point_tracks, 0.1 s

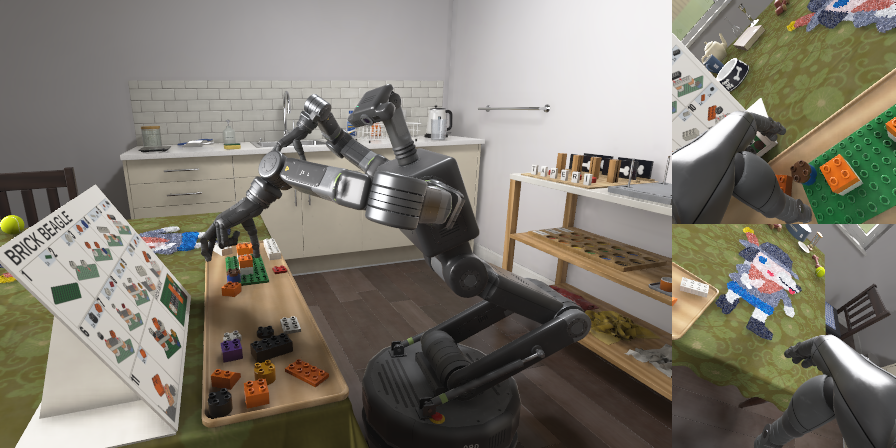R -159 -192 1430, 2 96 27, -99 6 -12, 96, tips 15 -12 123, 21 106 124, 4 106 125, -13 107 122, -28 104 102. L -237 68 971, -4 96 26, 97 -2 23, 93, tips 15 6 124, 24 -102 125, 6 -102 125, -10 -40 66, -22 -39 59. Base. Camera 403, -2 -96 -27
0: (286.6, 130.7, 1.398)
1: (305.4, 166.1, 1.437)
2: (271.2, 167.4, 1.423)
3: (0.015, -0.012, 0.123)
4: (0.021, 0.106, 0.124)
5: (0.004, 0.106, 0.125)
6: (-0.013, 0.107, 0.122)
7: (-0.028, 0.104, 0.102)
10: (231.0, 201.9, 0.940)
11: (257.2, 251.6, 0.984)
12: (207.0, 253.6, 0.958)
13: (0.015, 0.006, 0.124)
14: (0.024, -0.102, 0.125)
15: (0.006, -0.102, 0.125)
16: (-0.010, -0.040, 0.066)
17: (-0.022, -0.039, 0.059)
base: (0.000, 0.000, 0.000)

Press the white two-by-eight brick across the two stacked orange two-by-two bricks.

0: (286.6, 130.8, 1.398)
1: (305.4, 166.1, 1.437)
2: (271.2, 167.4, 1.423)
10: (237.8, 192.8, 0.973)
11: (258.6, 241.1, 1.016)
12: (219.9, 242.9, 0.995)
13: (0.015, -0.007, 0.124)
14: (0.024, -0.089, 0.125)
15: (0.006, -0.089, 0.125)
17: (-0.021, -0.039, 0.059)
